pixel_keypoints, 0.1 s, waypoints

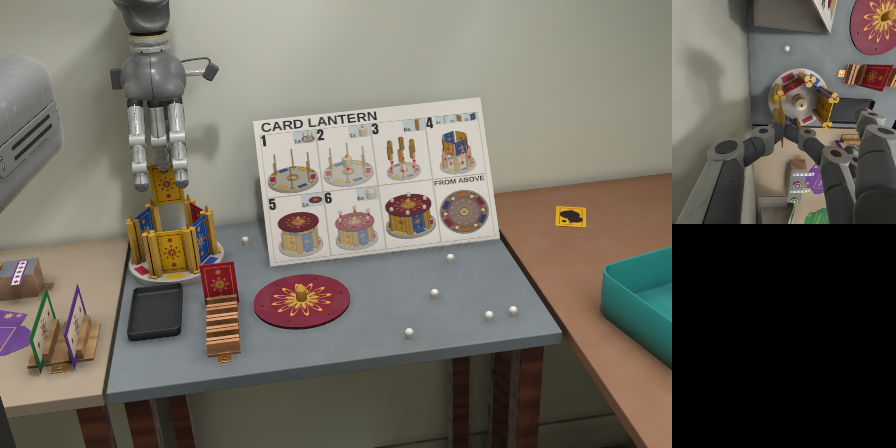R -283 -107 1360, 3 92 39, 16 39 -91, 0, tips 0 -12 175, 30 100 175, 0 8 177, -30 100 175. Camera 688, -6 -88 -46

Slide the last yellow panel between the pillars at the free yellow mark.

R319296500328399501328405501t500508497i500500500m500488494r500500500
